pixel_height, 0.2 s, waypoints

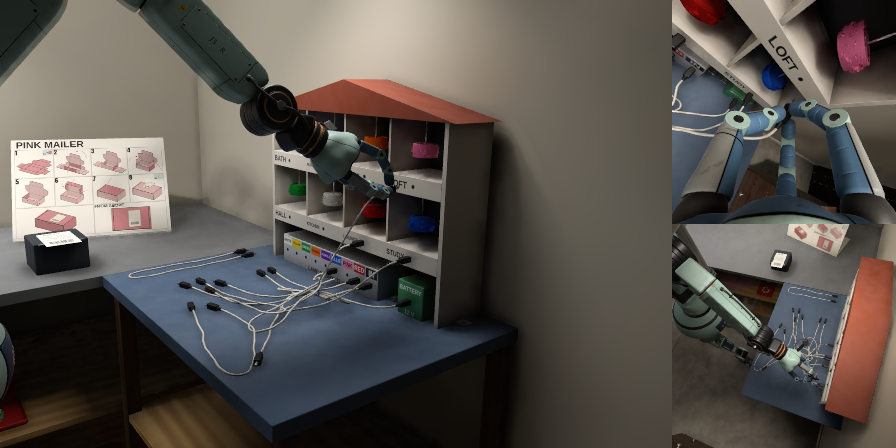R 86 191 1042, 77 55 33, 60 -42 -68, 10, tips 0 -6 145, 13 7 147, -10 13 147. Base. Camera 454, 0 24 97, 100 -1 0

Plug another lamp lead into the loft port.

R390182269498497505490t500512493i500500500m512482490 B500500500
